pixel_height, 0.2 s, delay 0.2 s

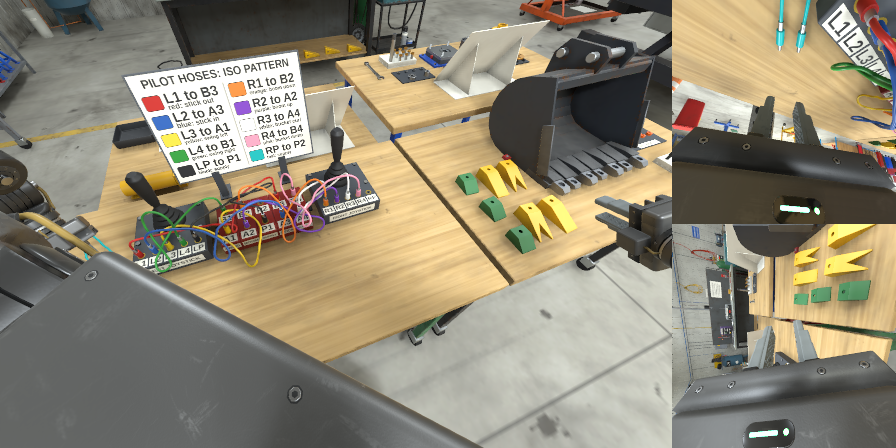R 522 389 327, 4 44 90, 42 81 -41, 27. L -534 540 268, 43 84 -34, 69 -6 72, 27. Base. Head 25 53. Camera 695, 0 80 60, 100 0 0

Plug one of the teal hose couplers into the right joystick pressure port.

R605209306 L116291067492488501500 E500500
